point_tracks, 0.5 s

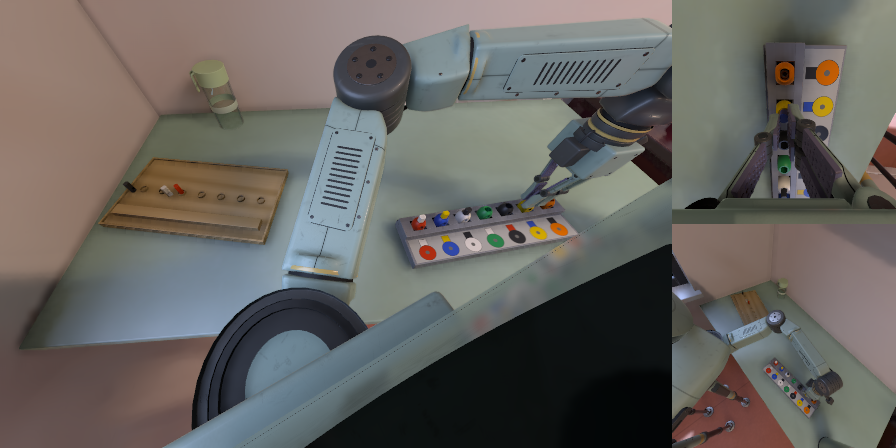R 406 -56 459, 0 54 84, 18 83 -53, 9. Base. Head -27 57. Camera 428, 0 -54 -84
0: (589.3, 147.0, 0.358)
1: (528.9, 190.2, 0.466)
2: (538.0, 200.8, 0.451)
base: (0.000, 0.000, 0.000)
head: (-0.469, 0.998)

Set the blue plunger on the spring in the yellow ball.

0: (588.4, 147.1, 0.359)
1: (526.0, 187.5, 0.472)
2: (539.9, 203.6, 0.448)
